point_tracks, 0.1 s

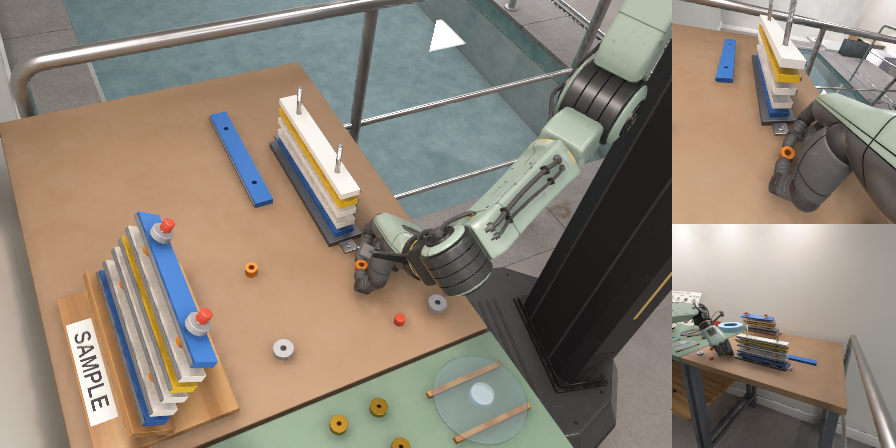R 36 76 1024, -46 56 69, 8 -75 66, 6, tips 23 39 127, 24 73 129, 8 54 76, -14 52 68. Base. Camera 812, 9 -65 -75
0: (397.0, 228.6, 0.941)
1: (357.2, 276.6, 1.015)
2: (358.2, 263.9, 1.032)
3: (0.023, 0.039, 0.127)
4: (0.024, 0.073, 0.129)
5: (0.008, 0.054, 0.076)
6: (-0.014, 0.052, 0.068)
base: (0.000, 0.000, 0.000)

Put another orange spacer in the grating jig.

0: (398.6, 226.3, 0.938)
1: (358.7, 274.0, 1.013)
2: (359.4, 263.2, 1.027)
3: (0.023, 0.042, 0.127)
4: (0.025, 0.070, 0.129)
